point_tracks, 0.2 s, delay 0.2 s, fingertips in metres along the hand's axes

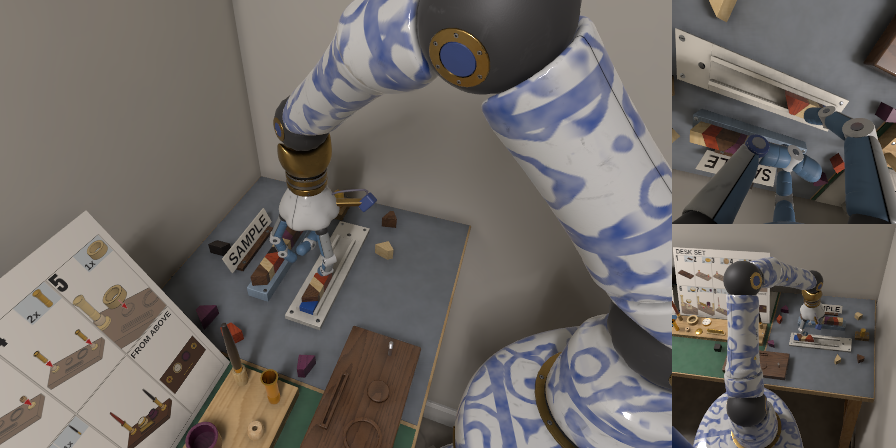R -40 52 738, 2 74 68, -50 59 -63, 49, tips 0 28 102, 30 17 146, -29 17 147. Base. Camera 606, -2 -74 -67
0: (307.5, 199.1, 0.657)
1: (322.2, 241.4, 0.759)
2: (300.5, 267.2, 0.716)
3 thumb: (0.000, 0.028, 0.102)
4 index: (0.030, 0.017, 0.146)
5 middle: (-0.029, 0.017, 0.147)
base: (0.000, 0.000, 0.000)

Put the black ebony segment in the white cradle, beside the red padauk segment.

0: (256.8, 177.3, 0.670)
1: (286.1, 228.8, 0.759)
2: (246.8, 238.3, 0.743)
